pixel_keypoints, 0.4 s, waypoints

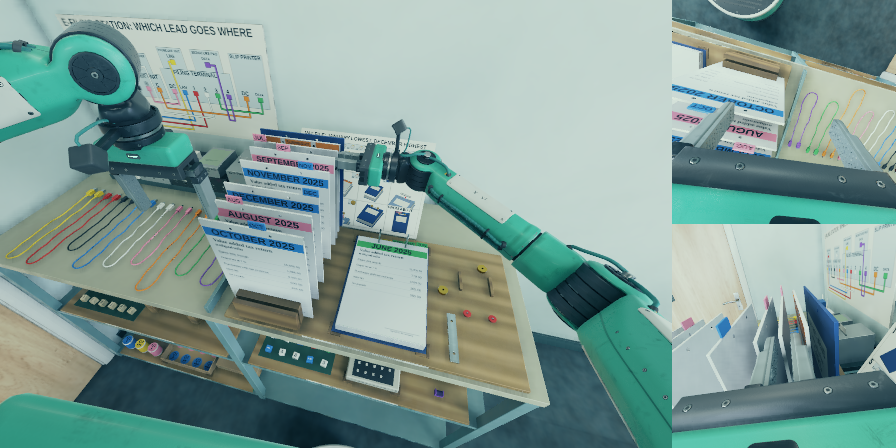R -9 -155 661, -97 -17 17, 24 -68 69, 16. L -259 -29 455, 0 71 70, -99 -11 11, 110. Base. Camera 679, 0 -71 -70

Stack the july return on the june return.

R546412501494404509496397492 L305370500305466500378478500 B500500500
